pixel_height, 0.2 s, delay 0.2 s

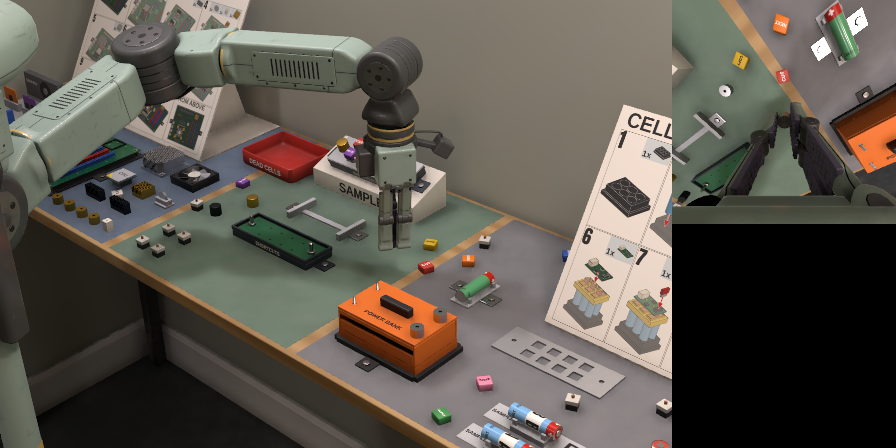R 43 785 1365, -1 100 0, 16 0 -99, 15. Base. Camera 856, -2 49 87, 100 5 0

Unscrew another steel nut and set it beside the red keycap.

R397237038500595499493 B500500500
